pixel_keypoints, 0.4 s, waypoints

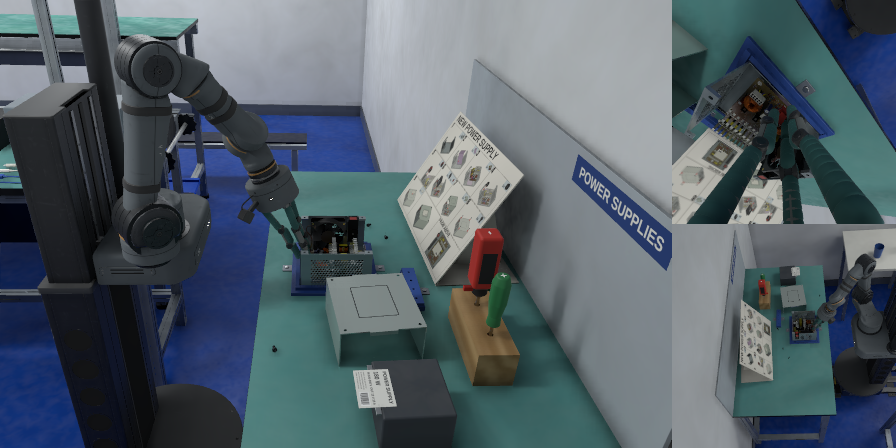R -73 60 1221, 37 81 47, -93 34 14, 16. Base. Camera 688, 3 -88 -48

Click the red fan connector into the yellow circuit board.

R444475499472537499461543499 B500500500
